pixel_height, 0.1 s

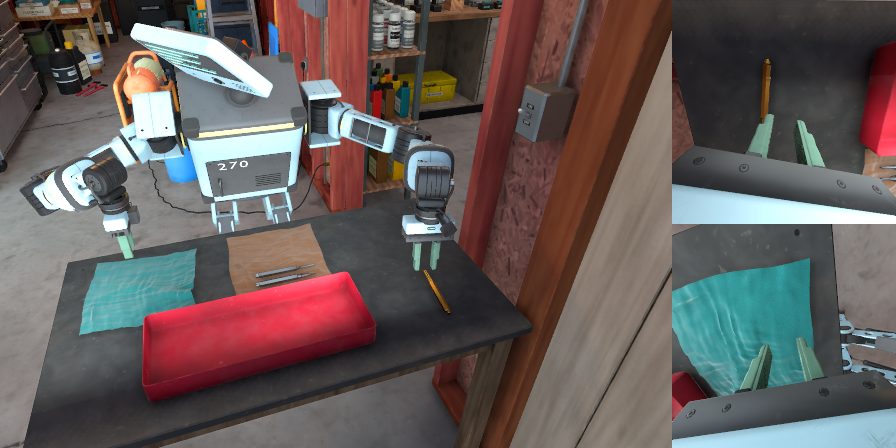R -530 703 915, -1 100 0, -28 0 96, 36. L 208 692 836, 0 99 -14, -100 -1 -8, 30. Base. Camera 782, 0 57 82, 100 0 0

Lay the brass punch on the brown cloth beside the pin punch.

R128247080 L434272067498488499503 B500500500
